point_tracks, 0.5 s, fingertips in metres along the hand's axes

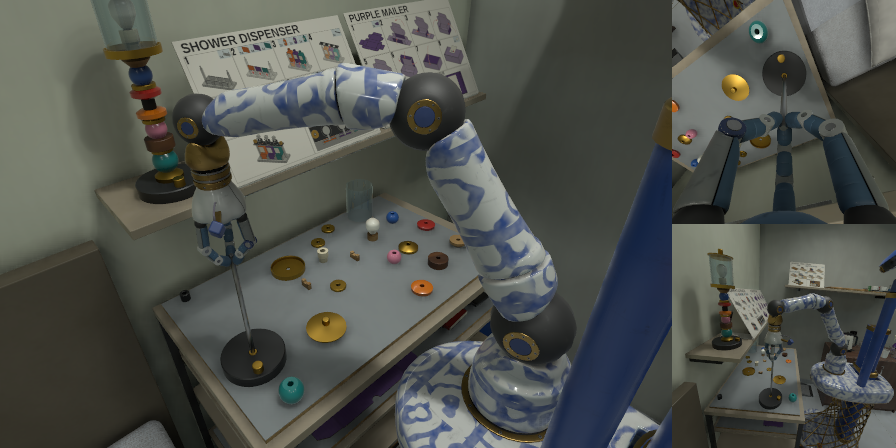R -187 58 757, 5 84 54, -95 -12 28, 3, tips 0 -11 145, 8 5 145, -7 5 145. Base. Camera 734, -5 -84 -54
0: (216.4, 197.0, 0.692)
1: (236.0, 256.6, 0.754)
2: (224.4, 254.7, 0.761)
3 thumb: (0.000, -0.011, 0.145)
4 index: (0.008, 0.005, 0.145)
5 middle: (-0.007, 0.005, 0.145)
base: (0.000, 0.000, 0.000)

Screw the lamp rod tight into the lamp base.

0: (216.4, 196.0, 0.692)
1: (230.7, 261.0, 0.741)
2: (229.8, 248.9, 0.772)
3 thumb: (0.000, 0.011, 0.131)
4 index: (-0.017, -0.010, 0.124)
5 middle: (0.017, -0.010, 0.124)
